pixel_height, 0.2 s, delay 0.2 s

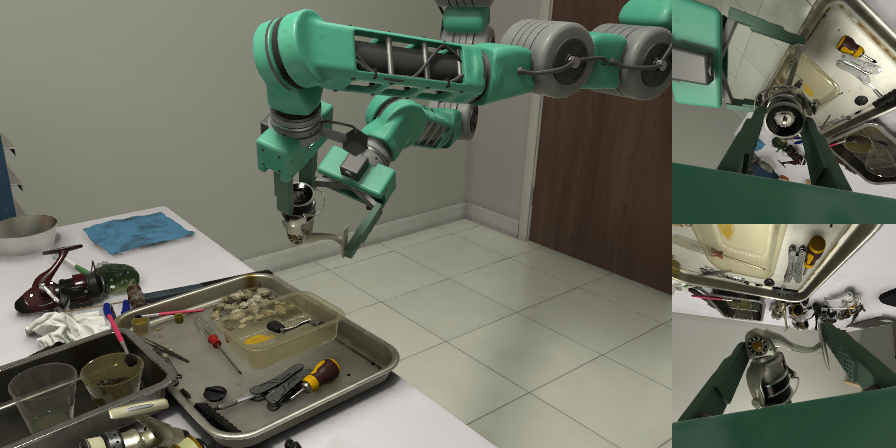R -27 359 906, -51 57 -64, 86 26 -45, 97. L -59 294 884, -5 88 48, -51 39 -77, 46. Base. Camera 568, 0 35 94, 100 1 0

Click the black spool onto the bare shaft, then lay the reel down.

R319222229497497505491 L296204261501500500491 B500500500
